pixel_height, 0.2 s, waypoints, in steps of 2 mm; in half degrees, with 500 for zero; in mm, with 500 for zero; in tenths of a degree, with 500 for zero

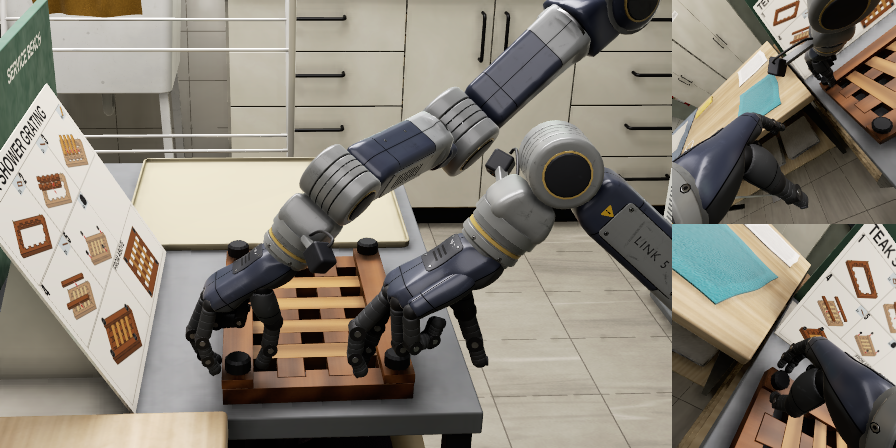R -101 616 1000, 0 100 0, -100 0 -8, 38, tips 15 20 124, 24 73 125, 6 73 125, -10 40 66, -22 39 59. L 91 523 857, 0 100 0, 100 0 8, 96, tips 15 12 123, 23 -103 125, 6 -106 125, -10 -40 66, -21 -39 60. Base. Camera 1545, 1 41 91, 100 -2 0

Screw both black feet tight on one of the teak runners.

R238354467t500500500i500500500m500500500l500500500 L419357511500500500500t500500500i500497499m500500500r500500500l501500500 B500500500
